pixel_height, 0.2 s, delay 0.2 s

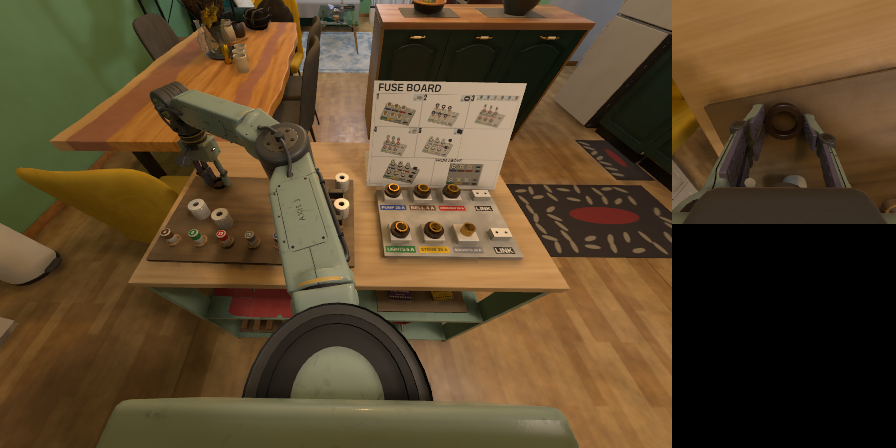R -383 504 555, 0 100 0, 97 0 -24, 48. Base. Head 1 53. Camera 537, 0 80 60, 100 0 0

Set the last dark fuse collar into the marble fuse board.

R215176042500500500492 B500500500
